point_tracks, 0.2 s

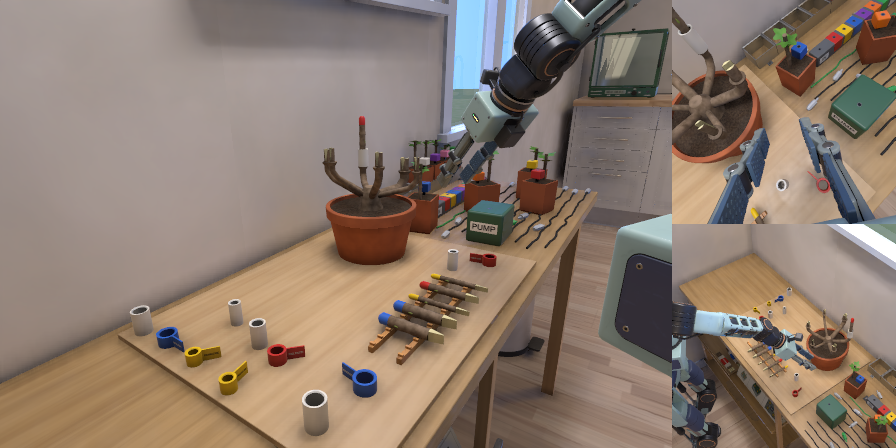R 237 -97 824, -21 54 81, 92 -17 36, 43. Camera 376, -4 -94 -33
0: (488.0, 128.6, 0.727)
1: (443.2, 175.4, 0.813)
2: (469.7, 171.2, 0.836)

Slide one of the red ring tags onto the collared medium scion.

0: (503.5, 154.1, 0.719)
1: (456.8, 197.1, 0.808)
2: (484.0, 192.5, 0.829)
